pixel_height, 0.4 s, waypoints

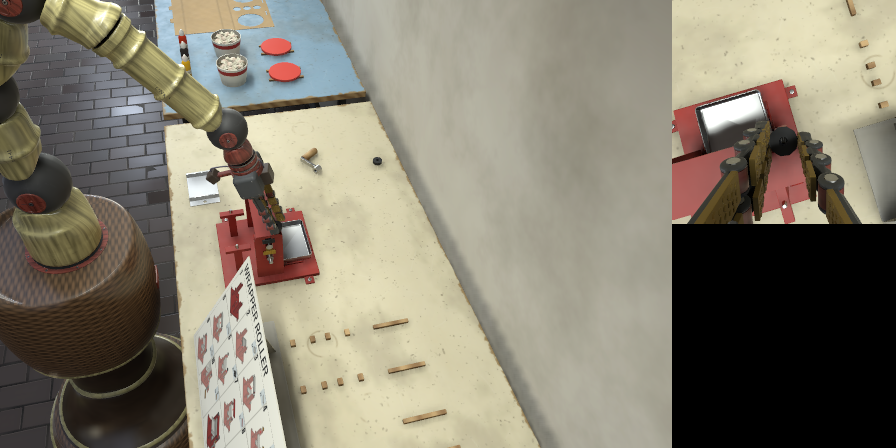R -109 970 880, 29 96 -1, 0 -1 -100, 27. Base. Camera 1176, 3 74 67, 100 -4 0

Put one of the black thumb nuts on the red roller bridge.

R273219205501561500491 B500500500
